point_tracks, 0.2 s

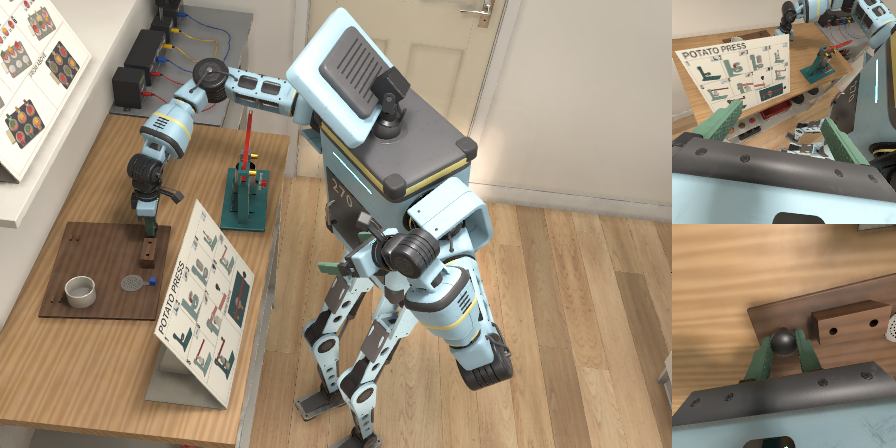R -514 7 2055, -10 71 70, 4 70 -71, 32. L 18 57 1509, -61 2 79, 68 -50 53, 110. Base. Camera 1533, 10 -71 -70
0: (147.0, 193.7, 1.972)
1: (151.8, 219.1, 2.074)
2: (149.3, 232.1, 2.037)
10: (382.3, 251.8, 1.414)
11: (364.6, 234.9, 1.544)
12: (321.7, 267.9, 1.474)
base: (0.000, 0.000, 0.000)

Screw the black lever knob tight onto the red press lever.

0: (146.8, 187.9, 1.960)
1: (150.9, 217.7, 2.050)
2: (149.9, 222.7, 2.036)
10: (382.4, 251.8, 1.414)
11: (364.7, 234.9, 1.544)
12: (321.7, 267.9, 1.474)
